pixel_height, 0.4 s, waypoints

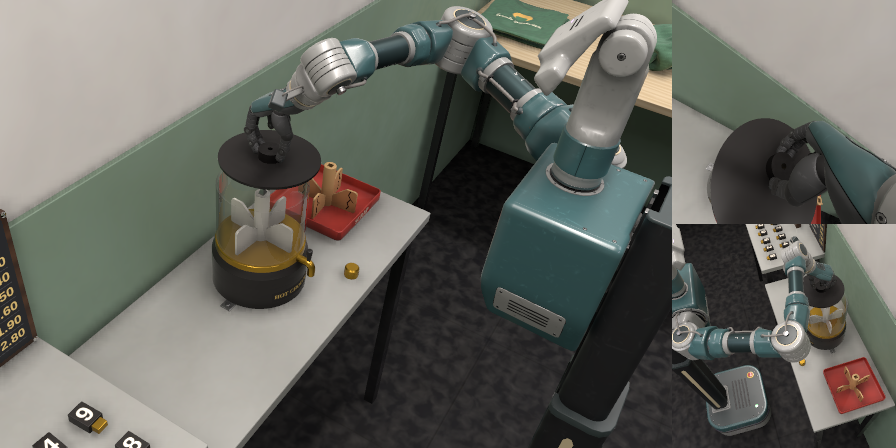R -49 706 1050, 2 100 -1, -80 2 60, 33, tips 15 22 124, 24 70 125, 5 71 125, -10 42 56, -22 42 51. Base. Camera 1054, 6 64 77, 99 -10 0

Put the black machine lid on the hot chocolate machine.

R262153318500500501486t502527492i498487497m500486495r500500500l500500500 B500500500
